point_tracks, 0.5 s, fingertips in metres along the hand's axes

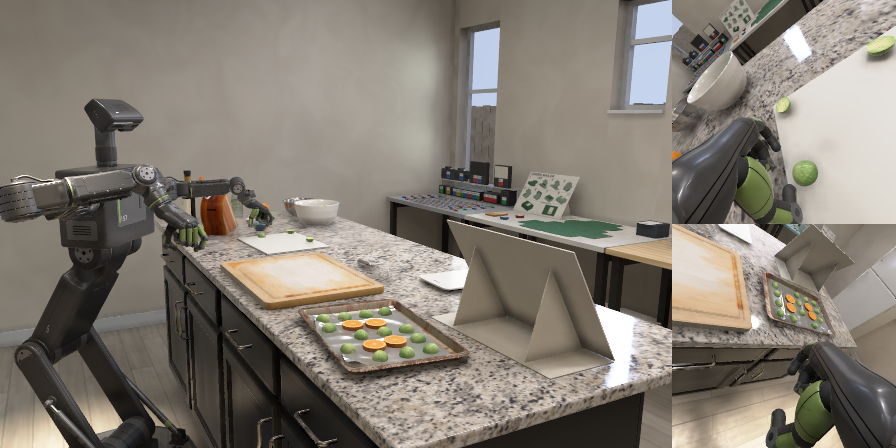R -400 77 1554, 0 99 17, 97 4 -22, 30, tips 16 16 107, 16 78 108, 6 44 74, -10 40 66, -21 39 60. L -330 19 2581, 1 98 18, -80 11 -59, 29, tips 16 -16 107, 16 -77 108, 7 -44 74, -10 -40 66, -21 -39 59. Base. Camera 534, 0 -98 -18
0: (182.6, 207.3, 1.533)
1: (176.0, 251.5, 1.559)
2: (193.2, 252.4, 1.548)
3 thumb: (0.016, 0.016, 0.107)
4 index: (0.016, 0.078, 0.108)
5 middle: (0.006, 0.044, 0.074)
6 ring: (-0.010, 0.040, 0.066)
7 little: (-0.021, 0.039, 0.060)
10: (259.6, 200.5, 2.560)
11: (255.4, 228.0, 2.567)
12: (265.2, 226.8, 2.596)
13 thumb: (0.016, -0.016, 0.107)
14 index: (0.016, -0.077, 0.108)
15 middle: (0.007, -0.044, 0.074)
16 ring: (-0.010, -0.040, 0.066)
17 little: (-0.021, -0.039, 0.059)
base: (0.000, 0.000, 0.000)

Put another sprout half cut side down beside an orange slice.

0: (182.5, 207.3, 1.533)
1: (175.9, 251.5, 1.559)
2: (193.1, 252.5, 1.548)
4 index: (0.015, 0.078, 0.108)
7 little: (-0.022, 0.039, 0.059)
10: (260.0, 205.6, 2.554)
11: (255.8, 233.2, 2.561)
12: (265.6, 231.8, 2.590)
